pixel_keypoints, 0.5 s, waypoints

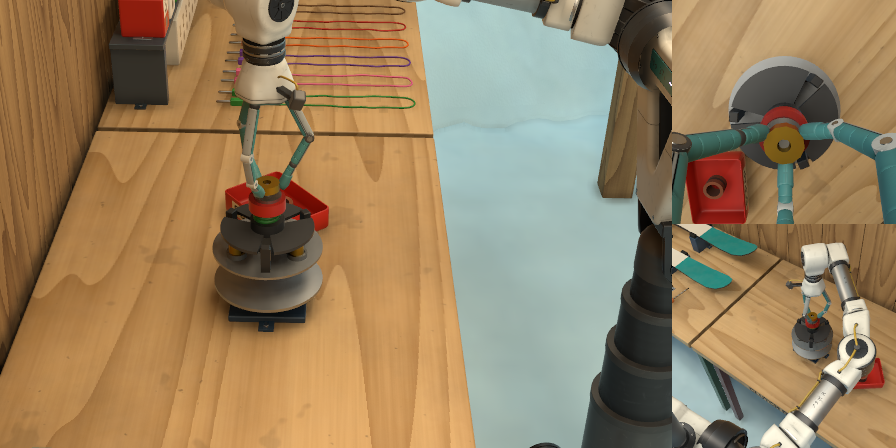R -103 -62 1668, -2 84 55, -99 5 -11, 31, tips 0 -22 200, 20 11 200, -18 12 200. Camera 1082, 2 -84 -55

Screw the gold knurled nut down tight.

R429330500436446491426429509t500528489i467481484m532477483
